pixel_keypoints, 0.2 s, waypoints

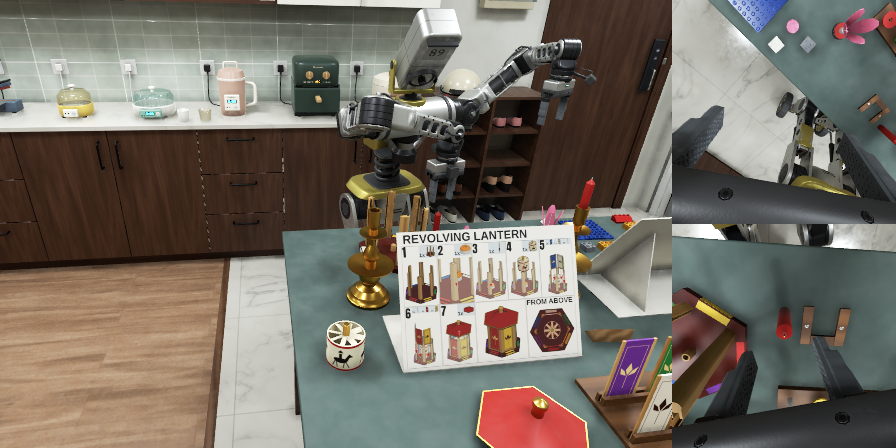R 329 -86 1447, -3 88 47, 90 -17 39, 54. L 689 -339 1482, -3 88 47, -77 28 -58, 110. Base. Camera 746, 3 -88 -47

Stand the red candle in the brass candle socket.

R609410504593465504612460505 L722284500 B500500500
